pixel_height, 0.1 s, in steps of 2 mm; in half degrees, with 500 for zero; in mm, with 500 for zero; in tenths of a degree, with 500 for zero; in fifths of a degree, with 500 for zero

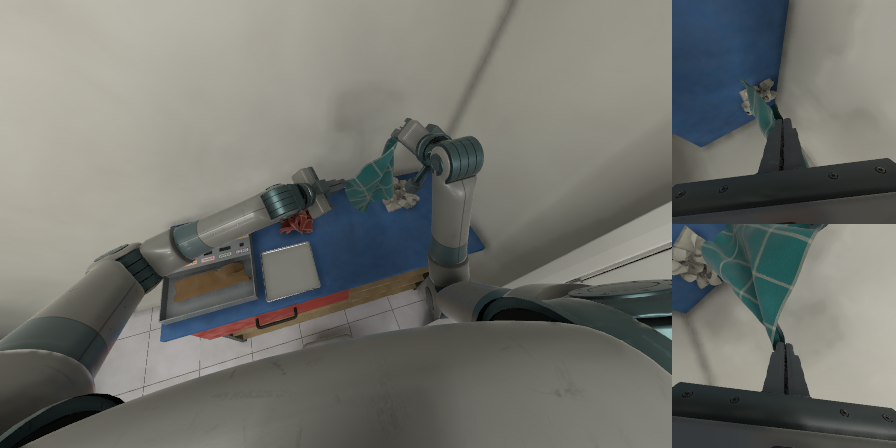R 168 425 548, -19 47 87, -79 -60 15, 2. L 16 570 499, 56 51 66, -46 -47 75, 2. Base. Head -12 58. Camera 1610, 0 85 53, 100 0 0

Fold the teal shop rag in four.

R396139586492511516501 L334181528504491518498
